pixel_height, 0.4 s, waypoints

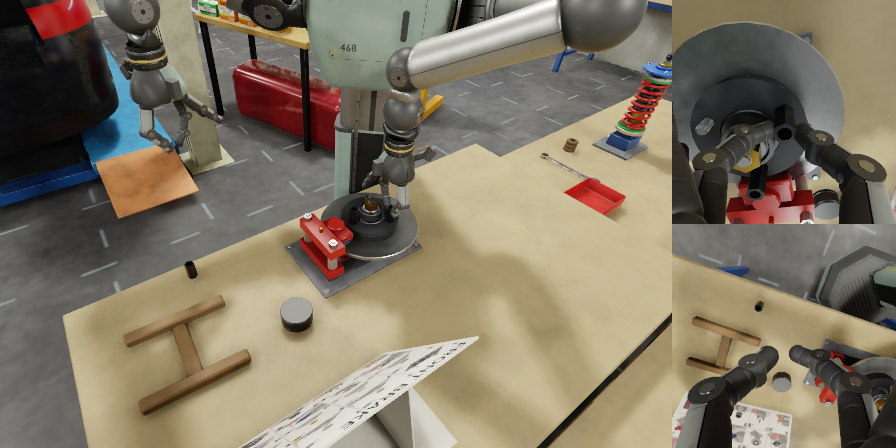R -308 394 669, 0 100 1, 54 0 84, 8, tips 0 -14 145, 23 102 129, 0 12 147, -23 102 130. L 134 573 696, 1 100 -1, 37 -1 -93, 14, tips 0 17 144, 23 -94 136, 0 -14 146, -23 -92 138. Base. Camera 707, 1 67 74, 100 -1 0

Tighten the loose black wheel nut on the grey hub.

R172141313500500500501t500500500i500500500m500501500r500501499 L391205134501604499486t500489496i500511507m500518493r500509506 B500500500
